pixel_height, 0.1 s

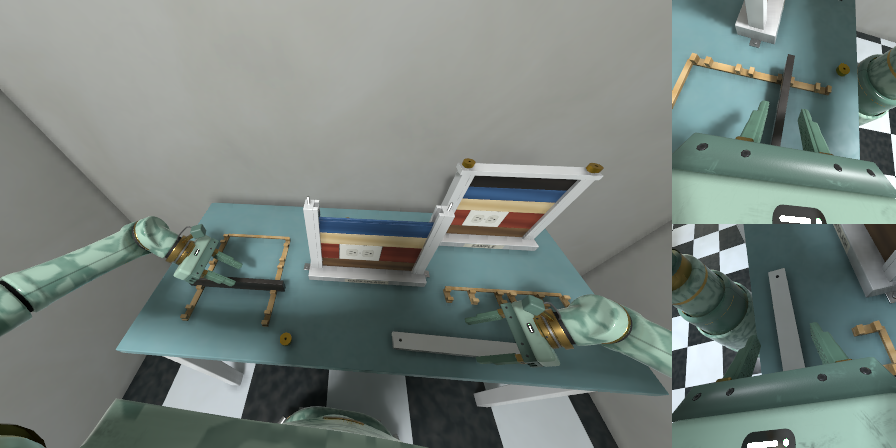R 319 549 149, -70 71 6, 9 0 100, 70. L -278 538 312, 71 70 -5, -7 0 -100, 42. Base. Camera 624, 0 74 68, 100 0 0

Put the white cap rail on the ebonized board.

R476338075 L235277062500500500494
